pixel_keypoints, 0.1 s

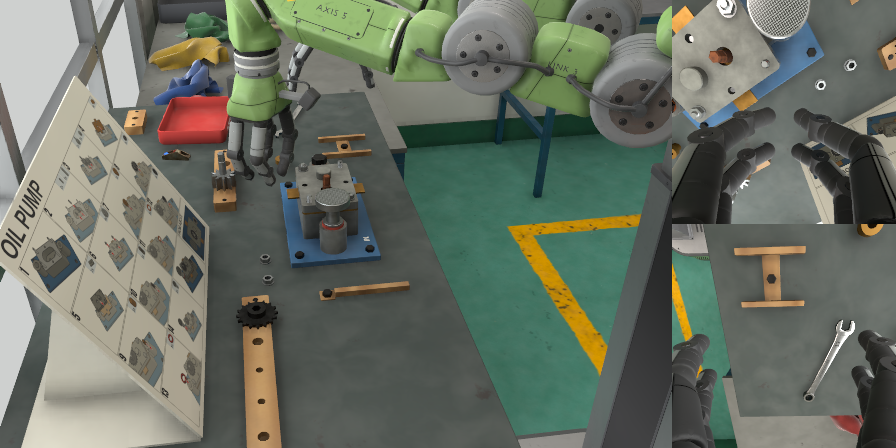R -11 -273 1339, 2 84 54, -99 9 -10, 126, tips 18 -74 147, 18 74 146, -18 74 147, -18 -75 147. L -103 -80 1025, 1 84 54, -46 49 -74, 15, tips 18 16 147, 18 -15 147, -18 -16 147, -18 15 147. Base. Camera 606, -2 -84 -54

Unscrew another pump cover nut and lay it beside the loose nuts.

R492191500t500500499i500500500m500501500r500500500 L437283537433403535450389534t500500500i500500500m500500500r500500500 B500500500
